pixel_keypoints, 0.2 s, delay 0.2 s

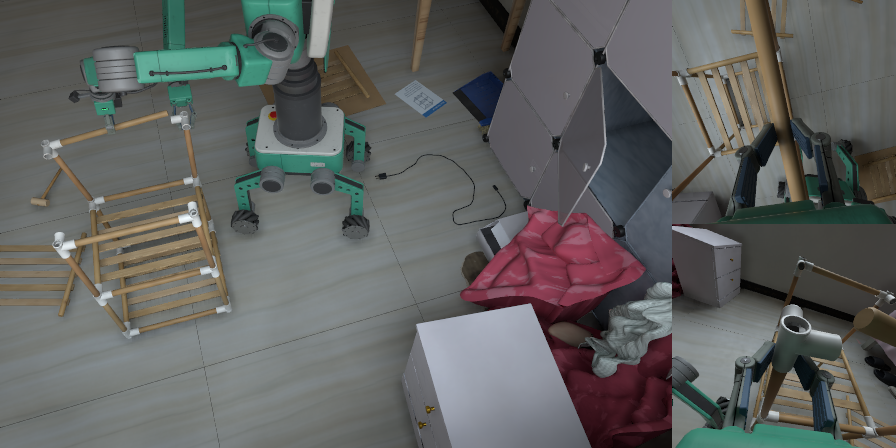R -483 -317 1817, 23 95 -22, -96 18 -23, 24. L -691 -298 1733, -14 58 80, -29 -80 53, 19. Base. Camera 1449, 0 -55 -83

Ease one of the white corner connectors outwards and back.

R345302500355351499348352502 L269312504275353500275360506 B500500500
